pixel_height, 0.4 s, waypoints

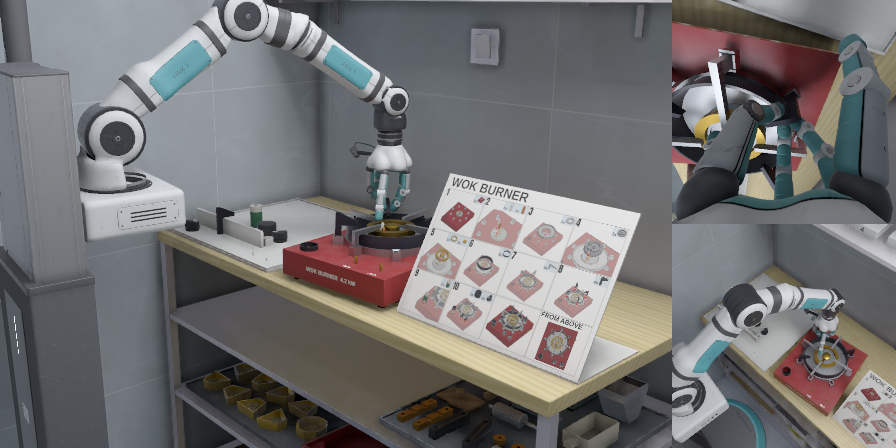R 123 494 1883, 0 100 2, 100 0 2, 8, tips 0 -12 147, 90 -29 145, 7 10 148, -7 10 147, -94 -30 144. Base. Camera 626, 0 28 96, 100 1 0

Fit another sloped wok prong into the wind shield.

R388204131500500501507t500494499i504499498m504504499r497504499l497499498 B500500500
